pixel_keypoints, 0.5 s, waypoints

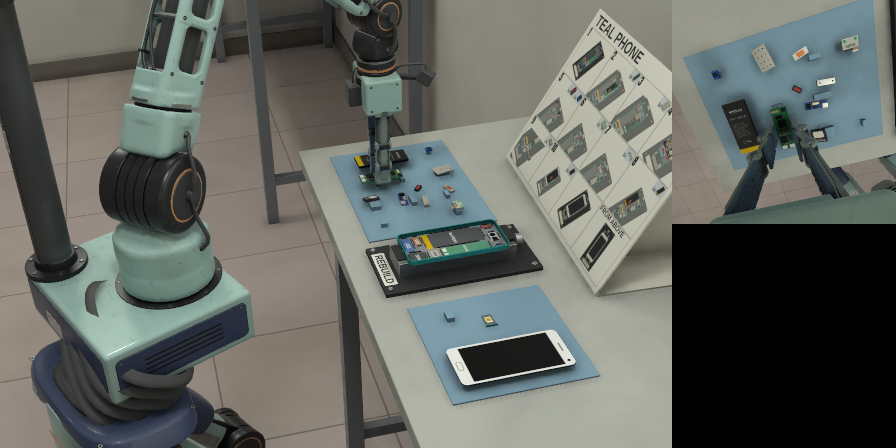R 76 -98 1672, 6 84 54, 21 52 -83, 25. Base. Camera 862, -5 -84 -54

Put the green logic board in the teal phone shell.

R566318441565408442571426444 B500500500
